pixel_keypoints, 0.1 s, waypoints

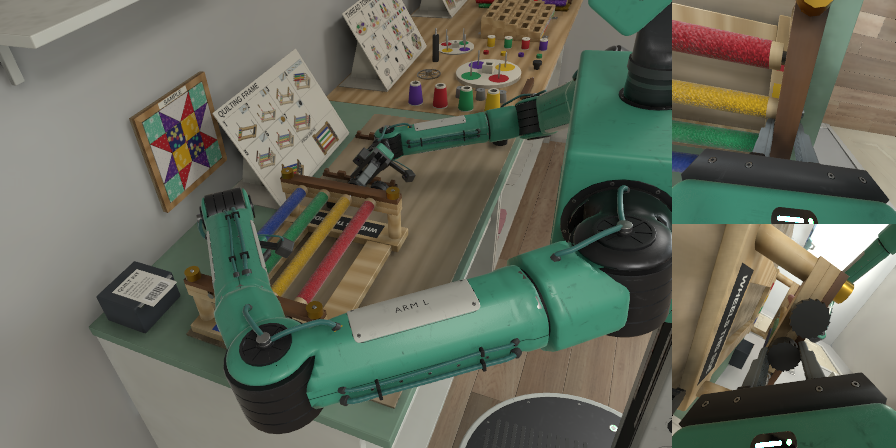R 46 -87 1307, -44 59 -68, 49 -47 -73, 42. L -156 144 1043, 11 78 61, -44 59 -68, 28. Base. Camera 1677, -10 -78 -61

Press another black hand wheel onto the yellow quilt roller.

R539403502514451499526433505 L403541500414618509419607491 B500500500
